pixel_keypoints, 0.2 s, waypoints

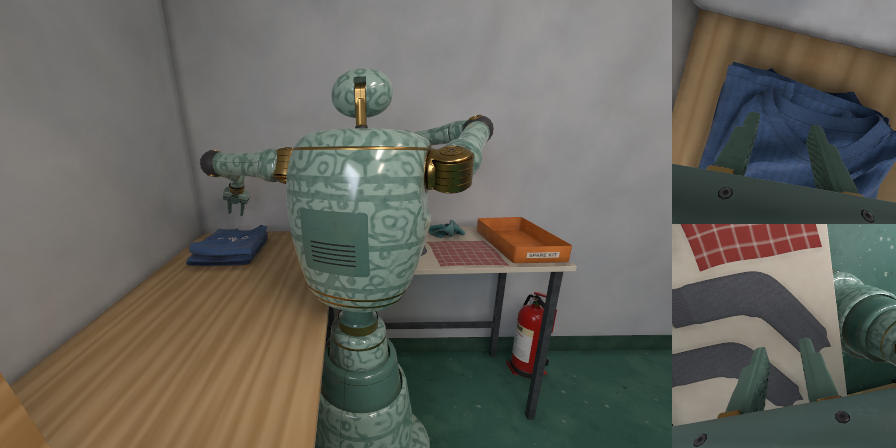R 291 -116 1286, 11 97 19, -3 20 -98, 30. L -485 -59 1543, -21 78 59, 98 18 11, 46. Base. Camera 1357, -4 -95 -31

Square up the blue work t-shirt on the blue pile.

R569411500 L394455503399486501388484501 B500500500
